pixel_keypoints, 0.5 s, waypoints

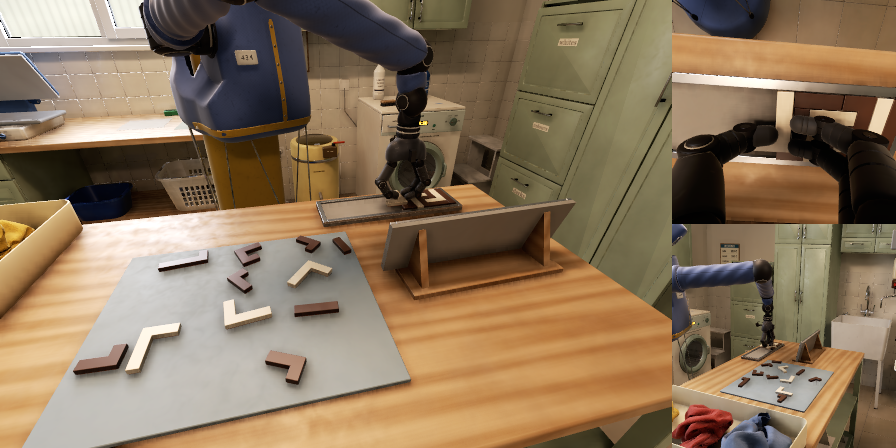R 188 -78 895, 1 86 51, 98 -12 19, 12, tips 0 -18 159, 15 16 161, -15 16 161. Camera 430, -1 -86 -52

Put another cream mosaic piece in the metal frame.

R569402502560461503567461501t500505497i500497498m500495498
